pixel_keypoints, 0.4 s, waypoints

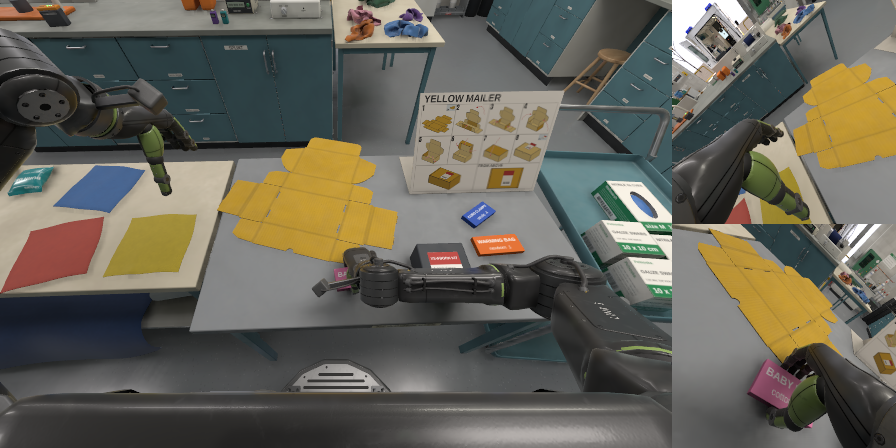R 40 138 658, -2 59 81, -15 -80 58, 58, tips 15 10 124, 21 83 125, 4 84 125, -12 84 122, -28 85 110. L -288 -107 460, 0 59 81, 0 81 -59, 96, tips 15 12 123, 21 -106 124, 4 -106 125, -13 -107 122, -28 -104 102. Base. Head 0 54. Camera 1431, 0 -59 -81

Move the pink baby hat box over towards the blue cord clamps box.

R518544500516594509513562492t500513499i500493500m500498500r500495500l500495500 L301315500330445500353381500 B500499500 E497499
